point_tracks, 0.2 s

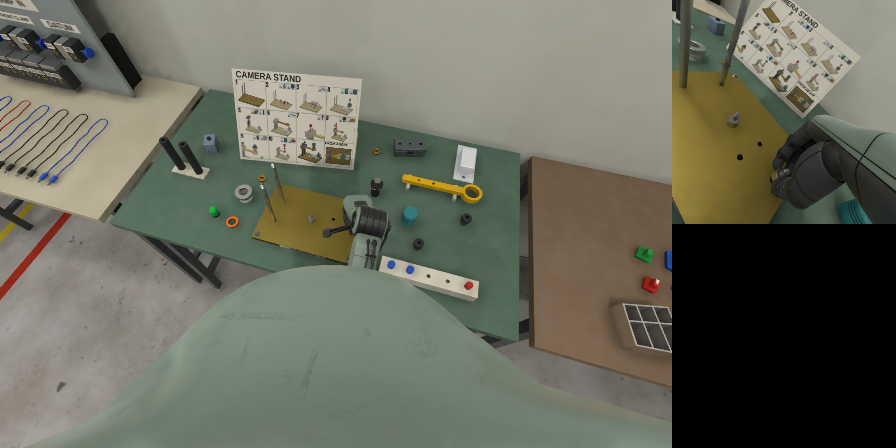R 48 5 948, -1 49 87, -6 -87 49, 12, tips 19 39 149, 32 70 150, 8 70 149, -13 51 68. Base. Camera 882, 0 -49 -87
0: (352.8, 203.3, 0.844)
1: (351.0, 229.1, 0.941)
2: (350.1, 220.0, 0.956)
3: (0.019, 0.039, 0.149)
4: (0.032, 0.070, 0.150)
5: (0.008, 0.070, 0.149)
6: (-0.013, 0.051, 0.068)
base: (0.000, 0.000, 0.000)

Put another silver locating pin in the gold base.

0: (352.6, 204.6, 0.848)
1: (350.7, 228.2, 0.948)
2: (350.2, 222.3, 0.958)
3: (0.022, 0.053, 0.145)
4: (0.030, 0.061, 0.147)
5: (0.008, 0.064, 0.147)
